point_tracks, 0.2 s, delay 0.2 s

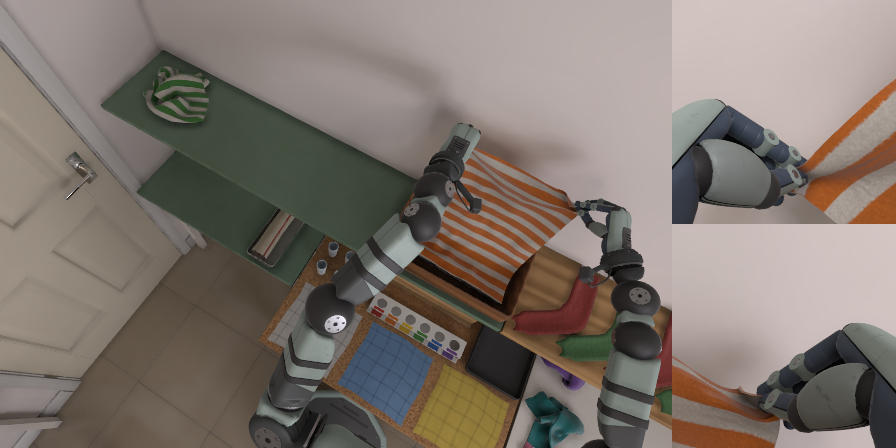R 503 -35 788, -35 -50 80, 40 -85 -35, 0, tips 13 37 104, 18 42 105, 3 39 105, -10 38 102. L 277 -175 819, 30 -23 93, -39 85 34, 0, tips 12 -39 103, 19 -42 105, 3 -37 104, -11 -38 102. Base. Camera 1431, 6 -42 -91
0: (637.2, 236.4, 0.692)
1: (577.2, 209.9, 0.791)
2: (583.3, 201.5, 0.784)
3: (0.013, 0.037, 0.104)
4: (0.018, 0.042, 0.105)
5: (0.003, 0.039, 0.105)
6: (-0.010, 0.038, 0.102)
10: (466.0, 142.8, 0.707)
11: (462.7, 145.1, 0.822)
12: (467.5, 136.4, 0.815)
13: (0.012, -0.039, 0.103)
14: (0.019, -0.042, 0.105)
15: (0.003, -0.037, 0.104)
16: (-0.011, -0.038, 0.102)
base: (0.000, 0.000, 0.000)

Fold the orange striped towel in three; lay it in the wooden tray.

0: (629.8, 237.4, 0.713)
1: (569.1, 216.4, 0.814)
2: (574.6, 208.1, 0.810)
3: (0.017, 0.066, 0.087)
4: (0.015, 0.021, 0.094)
5: (0.004, 0.030, 0.099)
10: (465.1, 145.4, 0.726)
11: (458.2, 154.1, 0.844)
12: (462.8, 145.8, 0.840)
13: (0.017, -0.065, 0.088)
14: (0.015, -0.021, 0.095)
15: (0.005, -0.030, 0.100)
16: (-0.011, -0.039, 0.102)
